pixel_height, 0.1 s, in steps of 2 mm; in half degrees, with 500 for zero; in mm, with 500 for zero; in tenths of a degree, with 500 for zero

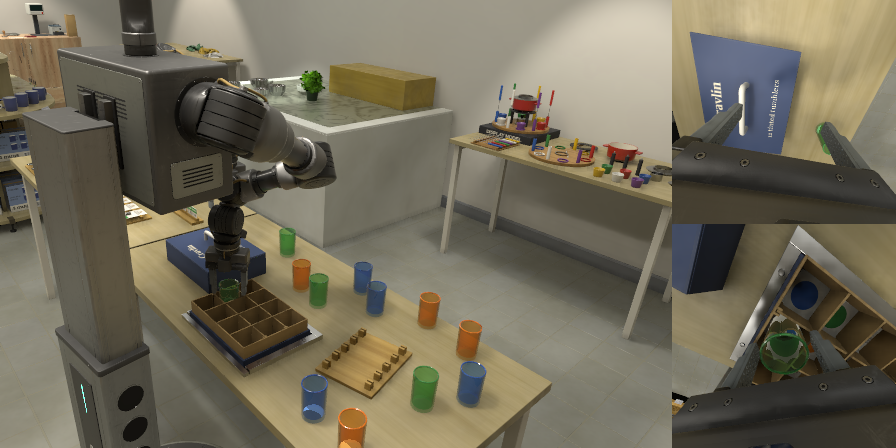R -259 778 1256, 0 100 -1, 100 0 -5, 70. L -320 659 1601, 0 100 0, 79 0 62, 110. Base. Camera 1654, 2 41 91, 100 -4 0

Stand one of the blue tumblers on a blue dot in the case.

R230279452 L228200498 B500500500
